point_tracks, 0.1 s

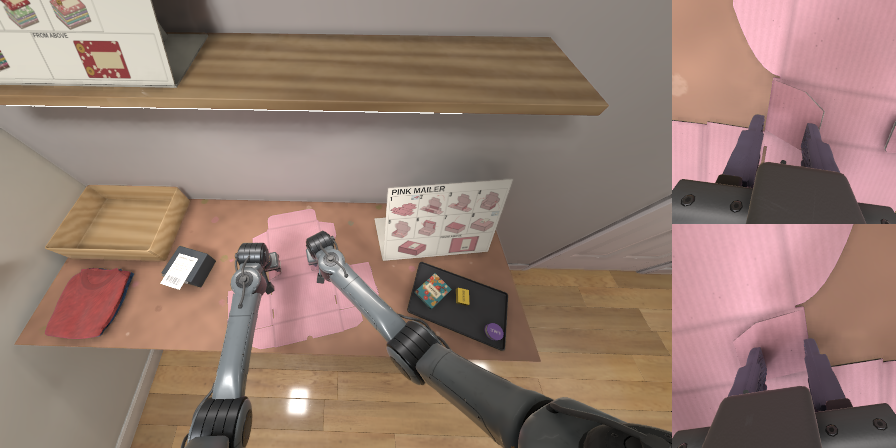R -53 140 900, -3 37 93, 98 -18 10, 40. L -234 159 847, -3 35 94, 98 -18 10, 40. Base. Camera 878, 0 -49 -87
0: (319.9, 251.7, 0.789)
1: (313.1, 261.6, 0.897)
2: (328.7, 258.4, 0.903)
10: (260.7, 261.0, 0.734)
11: (277.8, 266.1, 0.850)
12: (260.9, 269.4, 0.844)
base: (0.000, 0.000, 0.000)

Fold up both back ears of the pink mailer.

0: (321.3, 251.0, 0.778)
1: (314.3, 260.8, 0.887)
2: (329.9, 257.6, 0.893)
10: (249.9, 265.3, 0.691)
11: (269.5, 269.7, 0.807)
12: (251.6, 273.3, 0.801)
